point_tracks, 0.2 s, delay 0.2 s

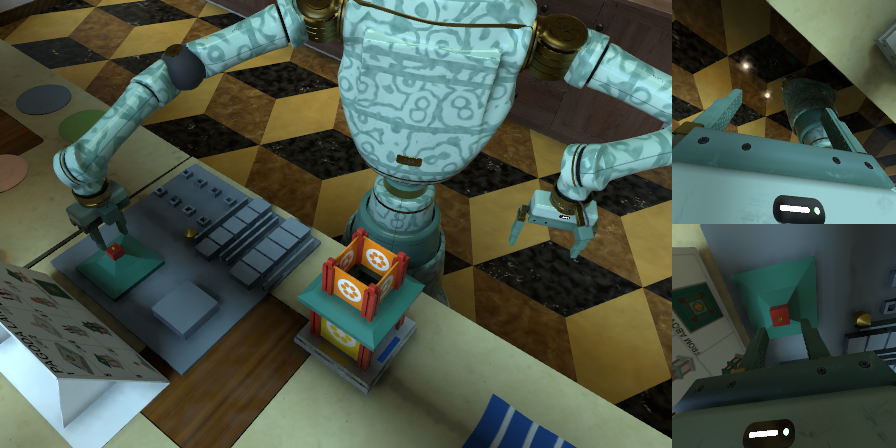R -485 27 1147, -4 67 74, 58 -59 56, 46. L 414 41 1054, -5 66 75, -97 -20 11, 110. Base. Camera 1009, 5 -67 -74
0: (94.3, 196.7, 1.057)
1: (98.5, 245.0, 1.128)
2: (123.2, 226.6, 1.165)
10: (565.7, 201.8, 0.964)
11: (510.0, 236.7, 1.061)
12: (576.4, 250.3, 1.046)
base: (0.000, 0.000, 0.000)

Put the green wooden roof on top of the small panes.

0: (92.3, 199.5, 1.063)
1: (95.6, 247.0, 1.135)
2: (121.0, 229.2, 1.171)
10: (565.9, 202.0, 0.964)
11: (510.1, 236.8, 1.061)
12: (576.6, 250.4, 1.046)
